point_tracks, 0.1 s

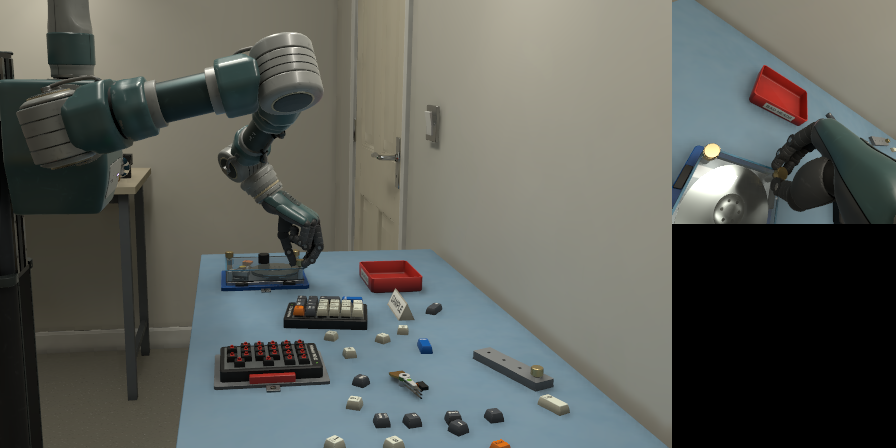R -70 68 1397, -1 98 19, 100 2 -8, 7, tips 14 35 124, 24 56 125, 6 58 125, -10 43 56, -22 42 51. Base. Camera 1246, 1 -98 -20
0: (298.5, 196.9, 1.375)
1: (291.7, 258.3, 1.399)
2: (305.6, 258.7, 1.396)
3: (0.014, 0.035, 0.124)
4: (0.024, 0.056, 0.125)
5: (0.006, 0.058, 0.125)
6: (-0.010, 0.043, 0.056)
7: (-0.022, 0.042, 0.051)
base: (0.000, 0.000, 0.000)

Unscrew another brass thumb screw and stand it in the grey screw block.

0: (299.4, 197.0, 1.373)
1: (294.1, 259.0, 1.392)
2: (303.9, 258.2, 1.400)
3: (0.014, 0.049, 0.119)
4: (0.022, 0.050, 0.123)
5: (0.006, 0.052, 0.123)
7: (-0.021, 0.041, 0.051)
